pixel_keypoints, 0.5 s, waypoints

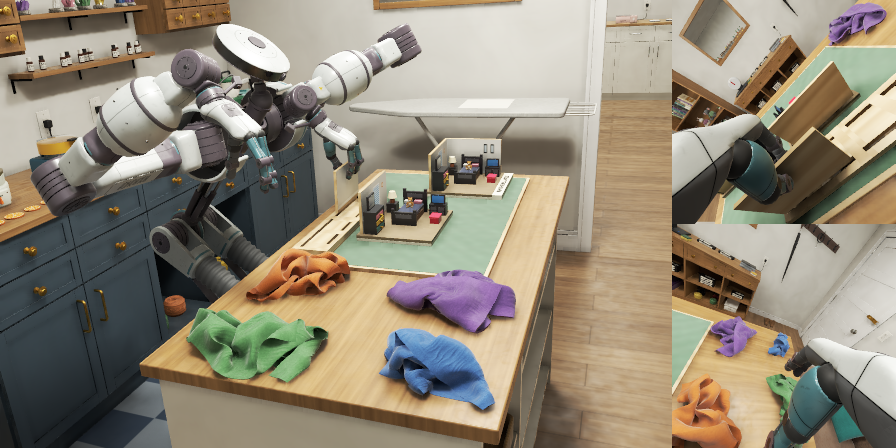R -185 -101 1407, 8 94 34, 68 20 -71, 119, tips 21 -14 152, 30 130 154, 6 130 155. L 31 -158 1987, 17 82 54, -92 -7 39, 2, tips 22 -46 153, 33 -69 155, 10 -68 155. Base. Camera 670, -7 -94 -34

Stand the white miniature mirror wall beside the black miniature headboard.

R406346500395422500433436500t500500500m500500500 L540347518551401507554401506t502478491i498511496m498513494 B500500500
